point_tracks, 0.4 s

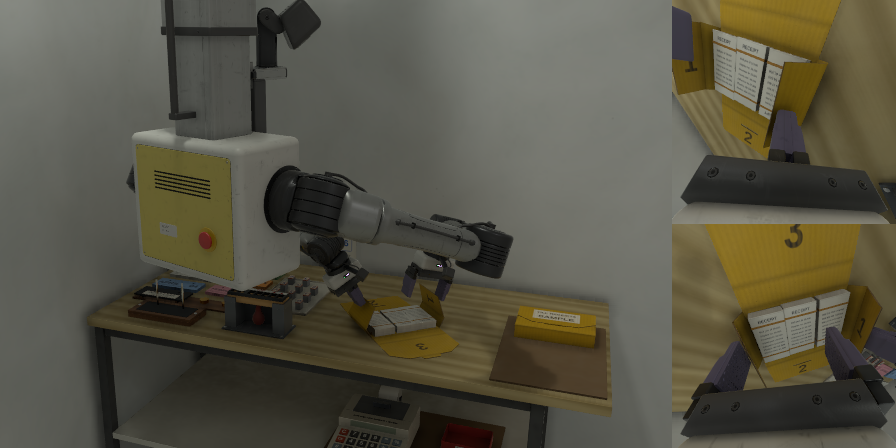R 228 177 1830, -27 93 24, -89 -14 -43, 93. L 58 197 1833, 48 82 32, -79 56 -24, 0. Base. Camera 772, 1 -96 -27
0: (437.0, 248.6, 1.801)
1: (440.8, 293.4, 1.855)
2: (404.6, 289.1, 1.806)
10: (335.1, 261.8, 1.794)
11: (354.4, 300.9, 1.830)
12: (360.4, 296.4, 1.835)
base: (0.000, 0.000, 0.000)

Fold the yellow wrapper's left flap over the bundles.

0: (434.7, 249.6, 1.797)
1: (438.1, 294.4, 1.852)
2: (401.9, 289.9, 1.802)
10: (336.3, 262.3, 1.798)
11: (356.5, 301.1, 1.833)
12: (362.4, 296.4, 1.838)
